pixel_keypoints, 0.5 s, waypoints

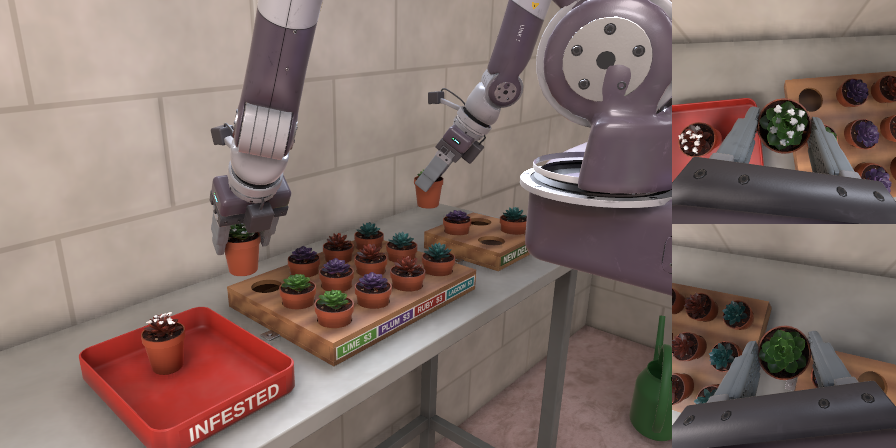R 184 -90 1127, -50 71 50, 41 -31 86, 57. L -138 21 833, -25 60 76, 89 -17 42, 57. Camera 1297, -2 -95 -32

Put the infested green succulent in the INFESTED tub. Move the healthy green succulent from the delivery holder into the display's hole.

R551376418512467396512450403 L392484337395563355343588333
